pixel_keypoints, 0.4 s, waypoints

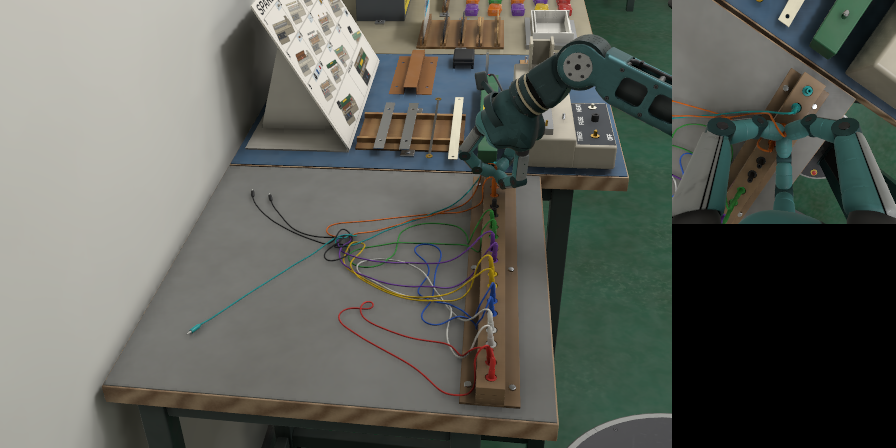R 245 -73 1259, -6 66 75, 99 14 -4, 0, tips 0 -9 136, 8 5 136, -6 3 136. Base. Camera 677, -6 -84 -54

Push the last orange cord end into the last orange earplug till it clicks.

R675347501649432501665436500t500514489i481489483m517490483
